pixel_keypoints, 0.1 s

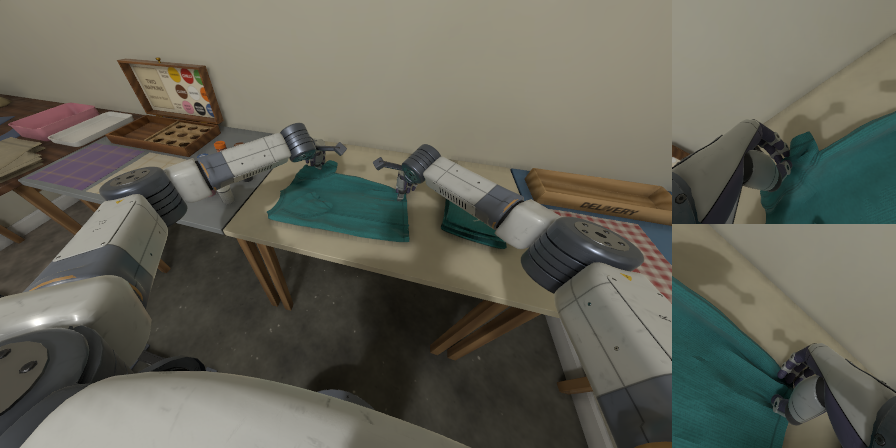R 216 -100 758, 1 64 77, 21 -75 63, 26, tips 15 29 123, 21 69 126, 4 70 125, -12 70 121, -27 73 110. L -55 -195 758, 4 46 89, -15 88 -45, 0, tips 15 -45 121, 21 -59 125, 4 -57 124, -12 -53 122, -28 -54 110. Base. Camera 513, 0 -67 -74

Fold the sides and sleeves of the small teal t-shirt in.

R571412505562465500562449508t500493502i500499500m500500501r500499500l500500500 L479371502482416501483410501t504477488i498519492m500507497r500500500l500500500
